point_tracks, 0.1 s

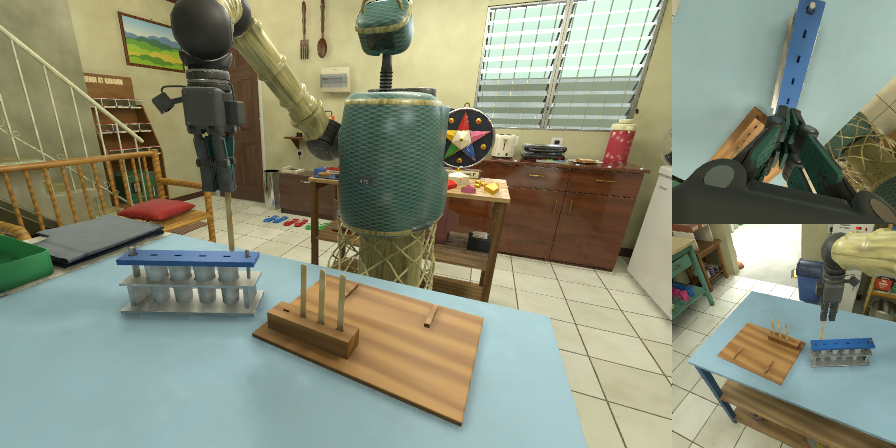R -201 -73 554, -1 95 32, 8 -31 95, 1. Camera 363, 1 -95 -32
0: (210.3, 106.3, 0.517)
1: (215.2, 181.8, 0.545)
2: (220.3, 179.5, 0.564)

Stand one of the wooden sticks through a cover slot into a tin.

0: (203.8, 107.1, 0.525)
1: (209.4, 181.3, 0.553)
2: (213.9, 179.1, 0.572)
